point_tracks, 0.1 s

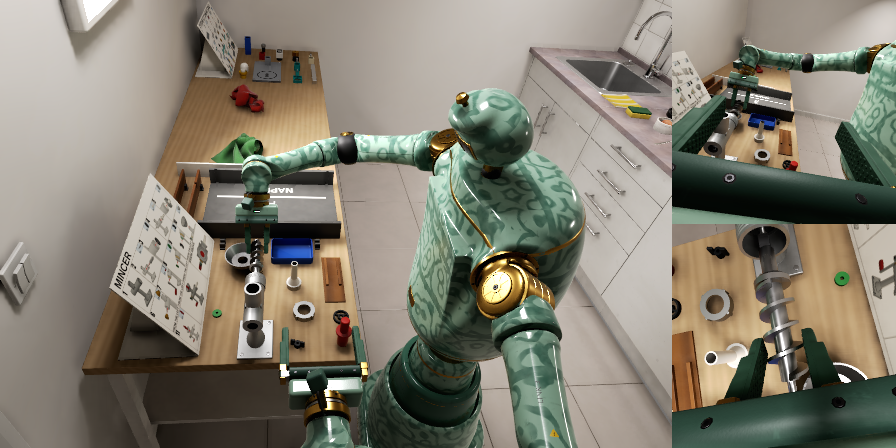R -215 68 1230, -2 99 15, -99 0 -12, 36. L -26 191 773, -9 -65 75, 99 1 12, 110. Base. Camera 1811, 8 -76 -65
0: (256.1, 204.2, 1.213)
1: (266.7, 247.9, 1.233)
2: (246.1, 248.0, 1.227)
10: (325.0, 400.8, 0.682)
11: (357.2, 333.6, 0.781)
12: (281.8, 335.4, 0.765)
base: (0.000, 0.000, 0.000)

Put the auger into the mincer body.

0: (255.6, 210.1, 1.192)
1: (259.9, 254.5, 1.210)
2: (252.0, 254.6, 1.207)
10: (325.2, 400.7, 0.682)
11: (357.4, 333.5, 0.781)
12: (282.0, 335.3, 0.765)
